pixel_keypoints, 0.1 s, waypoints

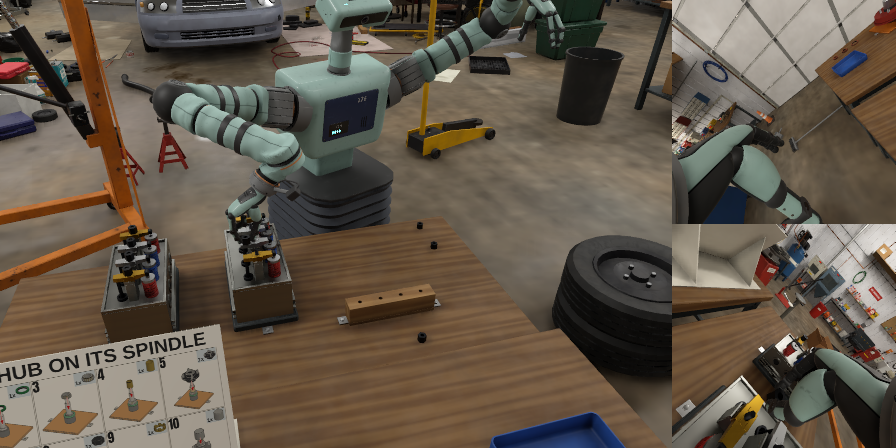R -196 30 1111, 0 85 53, -94 17 -28, 6, tips 14 25 104, 14 50 105, 5 38 53. L 499 -454 1274, 1 85 53, -57 -43 70, 81, tips 13 10 103, 18 -89 104, 3 -90 105. Base. Camera 834, -1 -85 -53

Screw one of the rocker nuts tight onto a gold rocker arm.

R412447502422518503413521502t501510497i501490497m500500500 L709149500682220500716231500 B500500500
